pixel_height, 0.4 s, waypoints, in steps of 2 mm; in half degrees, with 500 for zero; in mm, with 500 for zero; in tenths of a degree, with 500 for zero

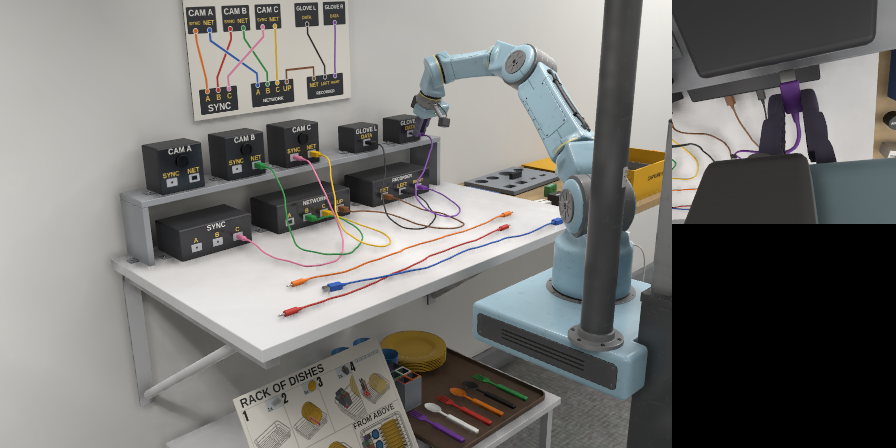R 218 355 1952, -27 91 32, 76 0 65, 15. Base. Camera 1401, -1 30 95, 100 4 0

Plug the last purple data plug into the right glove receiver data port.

R415130523500500500485 B500500500
